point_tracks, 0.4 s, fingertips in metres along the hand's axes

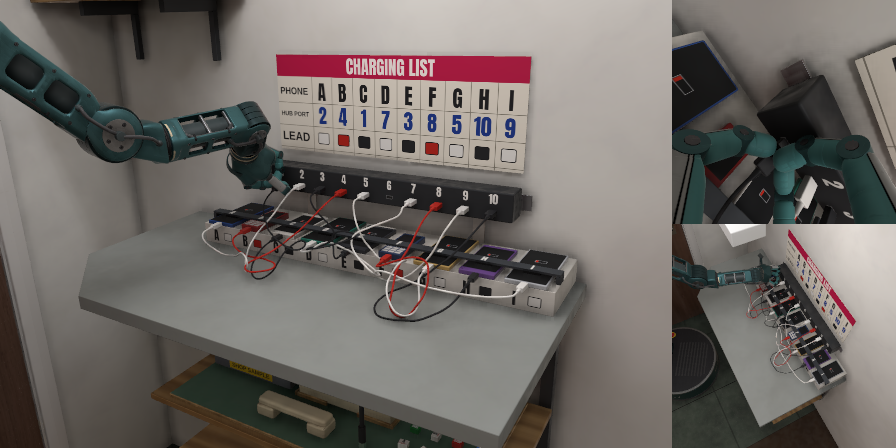R -124 -95 1384, 44 32 84, 88 -33 -34, 7, tips 0 -17 137, 0 0 130, -15 9 138. Base. Camera 491, -3 -94 -33
0: (249.9, 159.5, 1.283)
1: (274.7, 183.0, 1.388)
2: (284.8, 178.8, 1.379)
3 thumb: (0.000, -0.017, 0.137)
4 index: (0.000, 0.000, 0.130)
5 middle: (-0.015, 0.009, 0.138)
base: (0.000, 0.000, 0.000)

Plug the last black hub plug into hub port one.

0: (244.8, 163.9, 1.274)
1: (267.8, 186.9, 1.383)
2: (285.0, 179.3, 1.367)
3 thumb: (0.000, -0.020, 0.136)
4 index: (0.023, 0.013, 0.138)
5 middle: (-0.017, 0.009, 0.136)
